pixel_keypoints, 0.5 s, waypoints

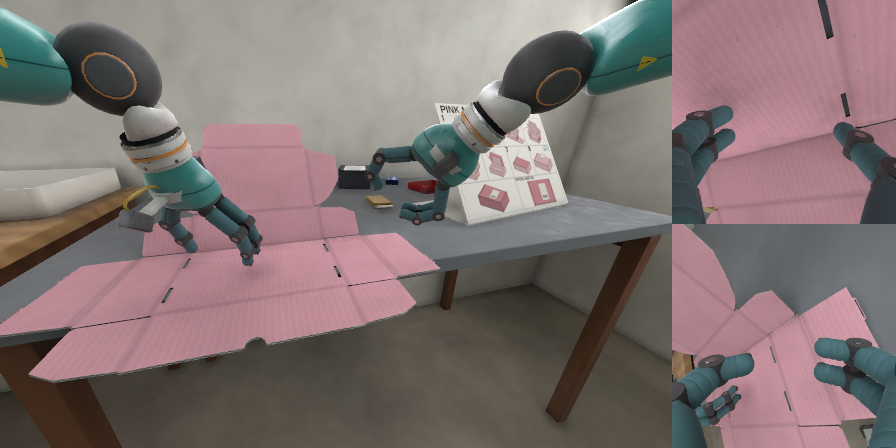R 89 -39 412, -54 49 69, 76 64 14, 48, tips 0 -33 130, 12 32 131, -12 32 130. L -180 37 376, 10 75 66, -97 -7 23, 90, tips 0 54 145, 12 -53 146, -12 -53 146. Base. Camera 202, 0 -93 -36

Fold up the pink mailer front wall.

R580424163518495313547549222t500500500i500499500m500500500 L360423574357530507415539513t500500499i500500500m500500500 B500500500
